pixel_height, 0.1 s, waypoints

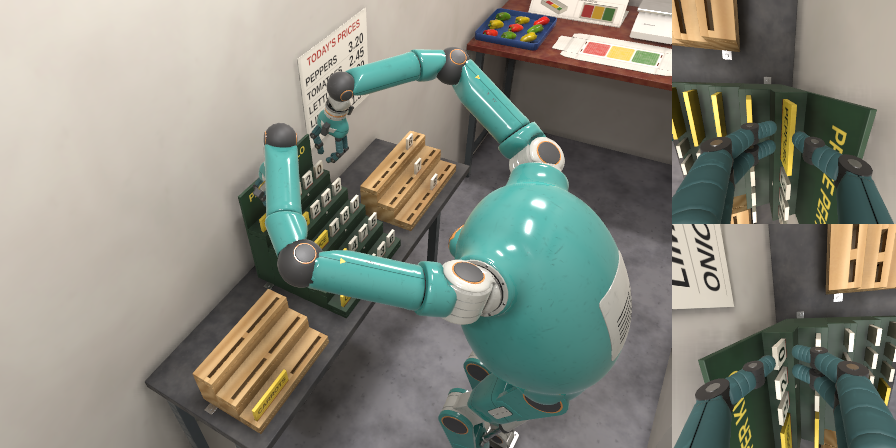R -92 918 1263, -24 96 17, 80 29 -52, 17, tips 0 -18 145, 12 17 146, -12 16 146. L -226 917 1054, -23 96 17, -80 -29 52, 17, tips 0 18 145, 12 -16 147, -12 -16 146. Base. Camera 1191, -5 68 73, 100 7 0

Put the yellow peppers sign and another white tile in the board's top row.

R350142293499500499502t500498500i500502500m500503501 L276214294500500499502t500502500i500497500m500498500 B499500500
